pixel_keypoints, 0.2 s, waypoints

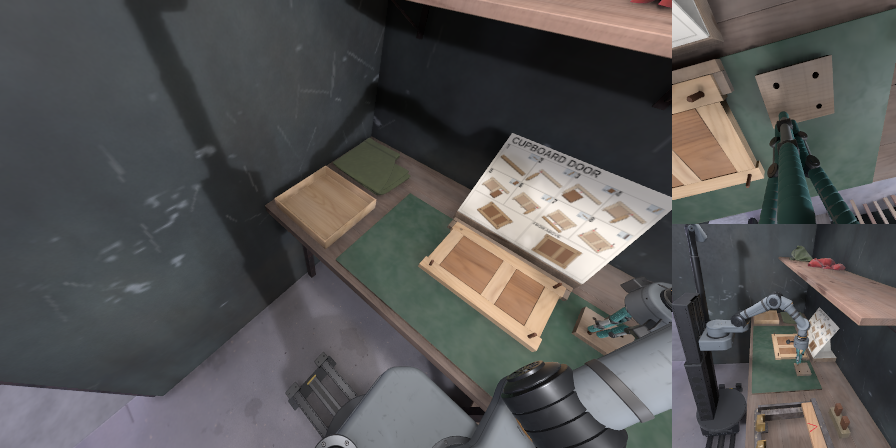R 706 284 671, 0 60 80, 96 22 -17, 8. Base. Camera 1589, 0 -60 -80

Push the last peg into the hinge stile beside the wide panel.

R799618493752640493761643495 B500500500
